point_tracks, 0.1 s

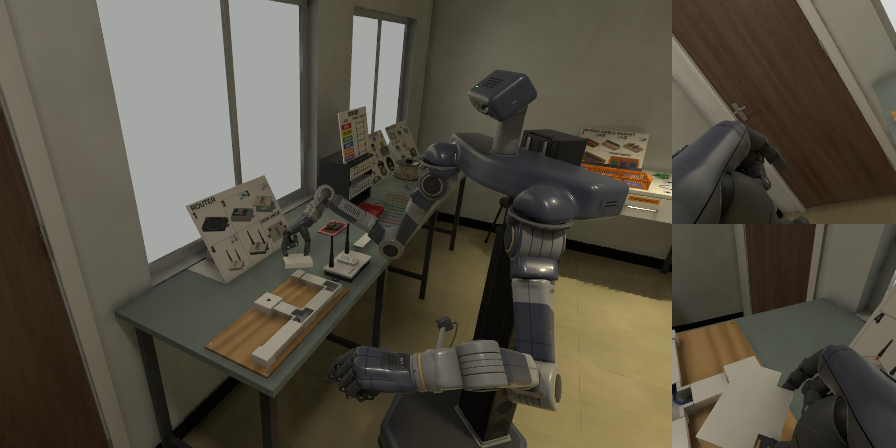R -133 104 1302, 7 98 -16, -97 2 -26, 29, tips 15 18 124, 15 77 125, 6 45 63, -10 43 56, -22 42 51. L 20 291 696, -53 69 49, 83 54 14, 32, tips 15 -14 125, 15 -79 125, 6 -43 74, -10 -40 66, -21 -39 60. Base. Camera 1530, 3 -91 -41
0: (293.4, 218.9, 1.321)
1: (302.4, 253.9, 1.308)
2: (288.0, 254.5, 1.295)
3: (0.015, 0.018, 0.124)
4: (0.015, 0.077, 0.125)
5: (0.006, 0.045, 0.063)
6: (-0.010, 0.043, 0.056)
7: (-0.022, 0.042, 0.051)
10: (386.4, 350.1, 0.637)
11: (358.2, 392.4, 0.700)
12: (334.1, 378.4, 0.693)
13: (0.015, -0.014, 0.125)
14: (0.015, -0.079, 0.125)
15: (0.006, -0.043, 0.074)
16: (-0.010, -0.040, 0.066)
17: (-0.021, -0.039, 0.060)
base: (0.000, 0.000, 0.000)

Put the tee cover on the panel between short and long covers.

0: (289.8, 222.6, 1.294)
1: (299.5, 257.8, 1.282)
2: (289.6, 258.9, 1.269)
3: (0.017, 0.040, 0.119)
4: (0.018, 0.054, 0.120)
6: (-0.011, 0.043, 0.056)
7: (-0.022, 0.041, 0.051)
10: (386.4, 350.2, 0.637)
11: (358.2, 392.6, 0.700)
12: (334.1, 378.4, 0.692)
